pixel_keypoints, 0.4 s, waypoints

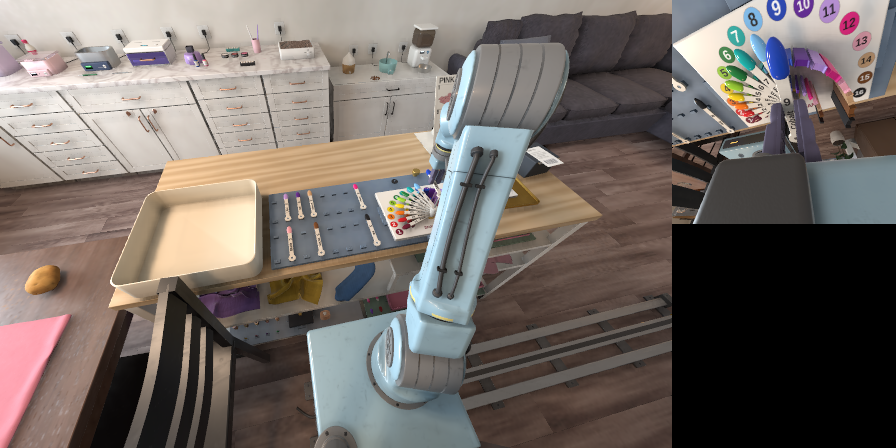R 301 -137 711, 0 63 78, 100 -6 5, 11. Camera 607, 0 -62 -78

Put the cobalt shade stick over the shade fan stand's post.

R608392529591441526597440525
